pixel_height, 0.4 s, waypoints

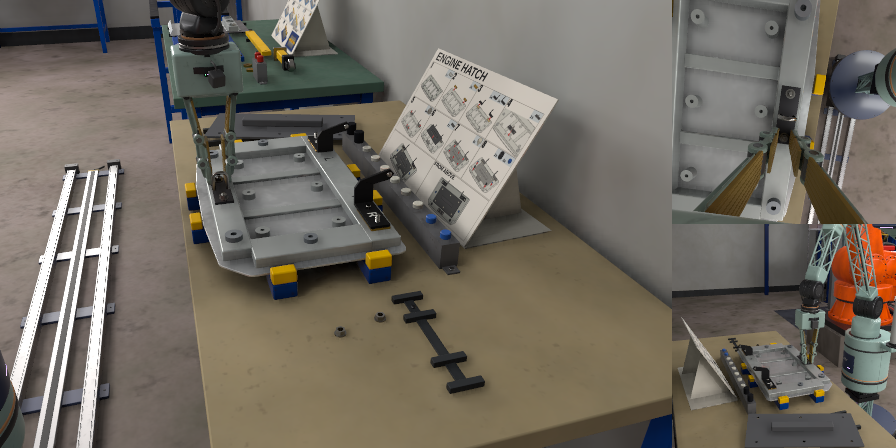R -237 470 1079, 0 100 0, -96 0 -28, 22. Camera 558, 0 48 88, 100 0 0

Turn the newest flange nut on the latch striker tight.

R217168089500447500478
